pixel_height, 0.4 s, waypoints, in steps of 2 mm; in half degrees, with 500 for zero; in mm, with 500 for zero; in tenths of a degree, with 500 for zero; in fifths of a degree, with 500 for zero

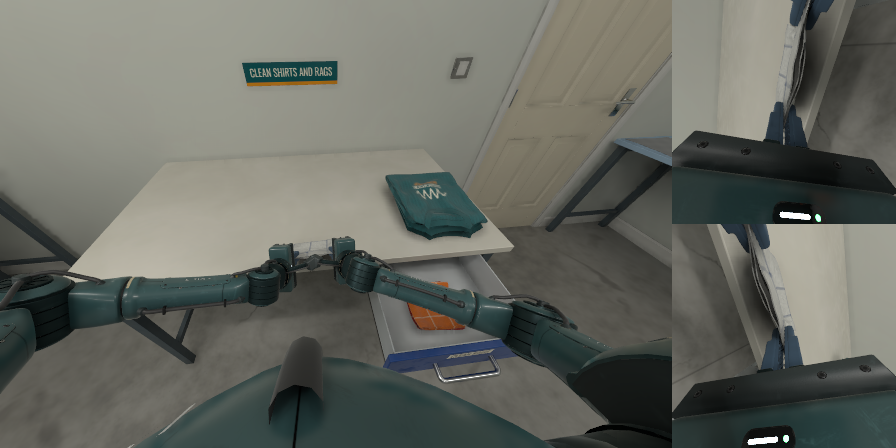R -9 508 428, -31 56 77, -6 -81 58, 4. L -118 509 409, 12 57 81, 7 81 -58, 4. Base. Head -7 43. Camera 1380, 0 68 73, 100 0 0

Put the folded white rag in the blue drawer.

R332231483453499494496 L289236483453500495497
